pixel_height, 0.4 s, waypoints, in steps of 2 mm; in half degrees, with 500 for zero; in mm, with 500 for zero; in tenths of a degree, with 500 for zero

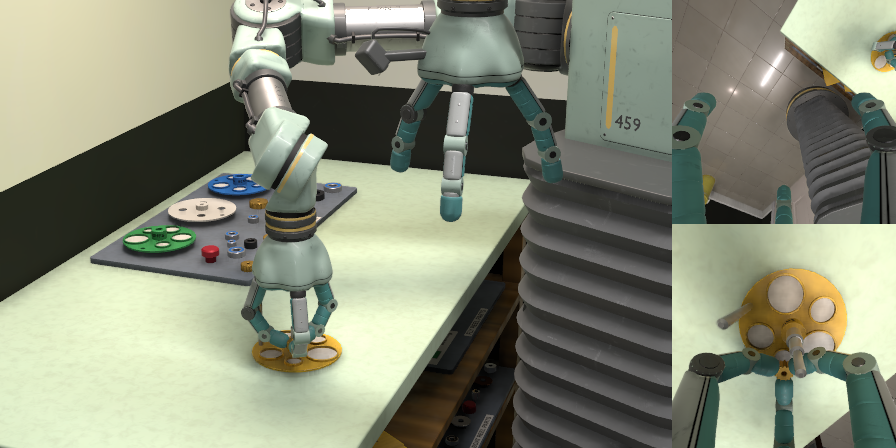R -58 606 1219, 0 100 0, 95 0 -31, 12, tips 0 -14 132, 13 7 132, -12 7 132. L 115 308 962, 0 100 0, -70 0 72, 142, tips 0 82 147, 71 -41 147, -71 -41 147. Base. Camera 1430, 0 34 94, 100 1 0

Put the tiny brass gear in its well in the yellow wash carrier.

R293357405500500500488t500506496i492495494m509495494 L467176561 B500500500
